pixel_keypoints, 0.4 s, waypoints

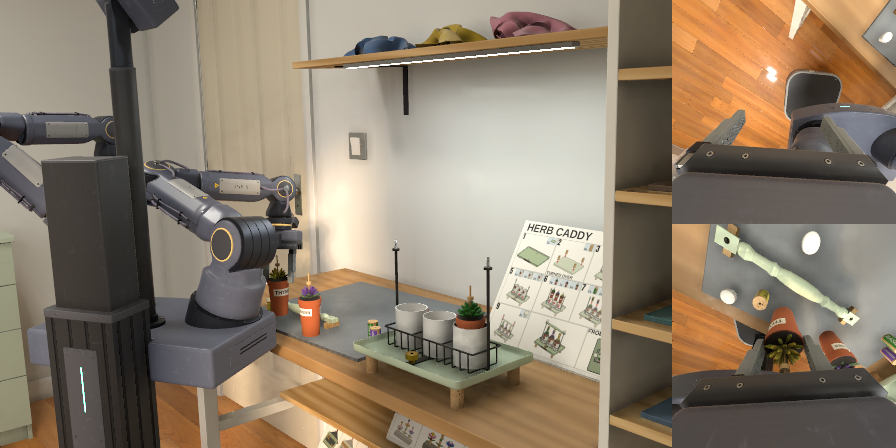R -145 136 1852, -2 100 -3, 96 1 -27, 55. L -562 -15 1859, 4 99 17, 92 3 -39, 110. Base. Camera 564, -4 -99 -17

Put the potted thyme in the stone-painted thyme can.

R455436468440508471464509465 L275420500300491500259489500 B500500500
